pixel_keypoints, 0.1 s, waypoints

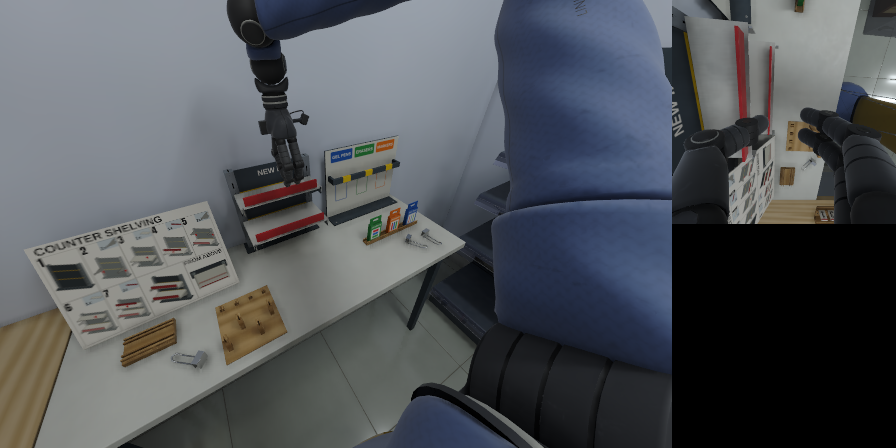R -142 -144 655, 3 81 59, 52 49 -70, 40, tips 0 -32 177, 15 30 178, -15 31 178. Base. Camera 657, 0 -79 -61

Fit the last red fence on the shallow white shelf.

done
